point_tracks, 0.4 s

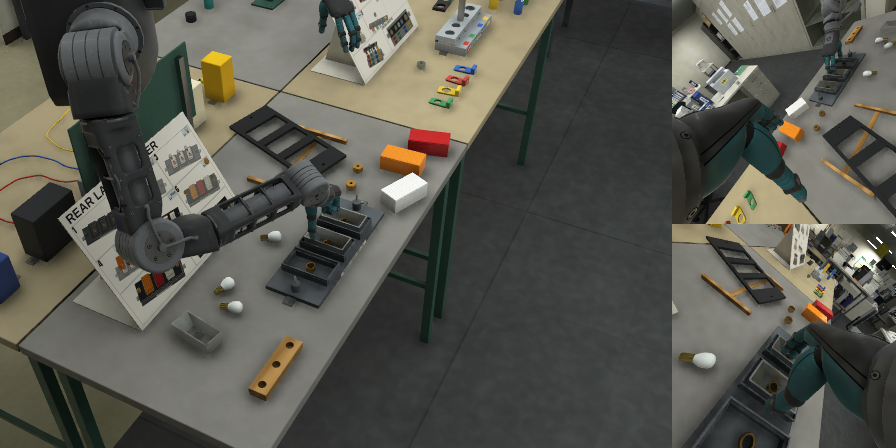R -35 -6 1788, 1 75 66, 36 -62 69, 76, tips 15 1 125, 24 91 126, 6 92 126, -10 41 61. L -4 -478 1998, 0 74 67, -57 -55 61, 96, tips 15 12 123, 21 -106 124, 4 -106 125, -13 -107 122. Base. Camera 1280, 0 -74 -67
0: (318.3, 179.4, 1.709)
1: (311.6, 233.3, 1.755)
2: (327.3, 207.6, 1.821)
3: (0.015, 0.001, 0.125)
4: (0.024, 0.091, 0.126)
5: (0.006, 0.092, 0.126)
6: (-0.010, 0.041, 0.061)
10: (333.3, -6.6, 1.917)
11: (320.9, 28.3, 2.033)
12: (346.7, 46.4, 1.962)
13: (0.015, 0.012, 0.123)
14: (0.021, -0.106, 0.124)
15: (0.004, -0.106, 0.125)
16: (-0.013, -0.107, 0.122)
base: (0.000, 0.000, 0.000)

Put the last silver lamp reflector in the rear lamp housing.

0: (299.6, 185.9, 1.666)
1: (302.2, 241.8, 1.710)
2: (301.0, 213.5, 1.781)
3: (0.015, 0.002, 0.125)
4: (0.024, 0.092, 0.125)
6: (-0.010, 0.040, 0.066)
10: (333.4, -6.6, 1.917)
11: (321.0, 28.3, 2.033)
12: (346.8, 46.5, 1.962)
